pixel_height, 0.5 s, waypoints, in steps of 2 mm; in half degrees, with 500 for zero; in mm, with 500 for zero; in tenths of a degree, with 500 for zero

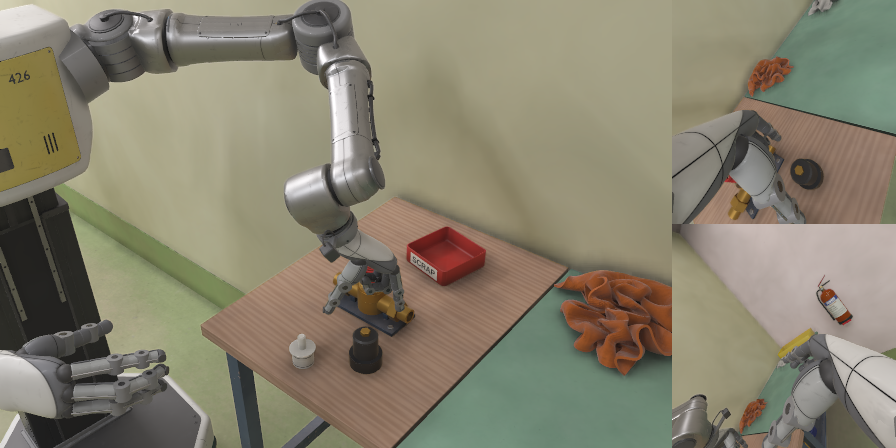R -257 535 576, 71 18 68, 70 -11 -71, 104, tips 9 -10 133, 25 112 135, 7 113 135, -11 113 131. L 24 740 867, -17 98 -5, -95 -17 -28, 74, tips 9 10 133, 16 -113 134, 6 -47 82, -11 -43 71. Base. Camera 1665, -2 55 83, 100 3 0

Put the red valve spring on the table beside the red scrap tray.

R125342565500500500500 L364295467493494494488t502491501i500507501m500500499r500500500 B500500500
